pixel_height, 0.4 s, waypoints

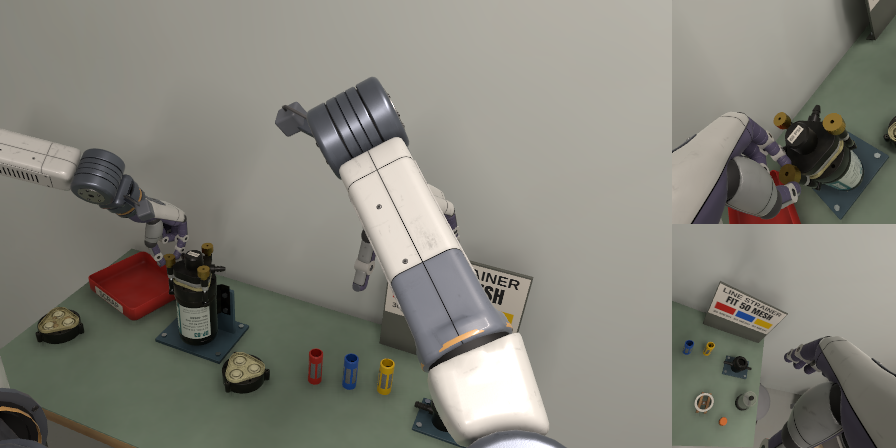R 90 401 591, 0 100 0, 67 0 74, 96, tips 15 -12 123, 21 106 124, 4 106 125, -13 107 122, -28 104 102. L -274 669 960, 0 100 -1, -68 0 -73, 6, tips 14 -32 124, 15 -63 125, 6 -43 66, -10 -41 58, -22 -41 53. Camera 875, 3 52 86, 100 -6 0

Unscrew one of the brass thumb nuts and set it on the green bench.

R393259474 L168255206501393501494t503489497i501510497m500499498r499499498l500499498
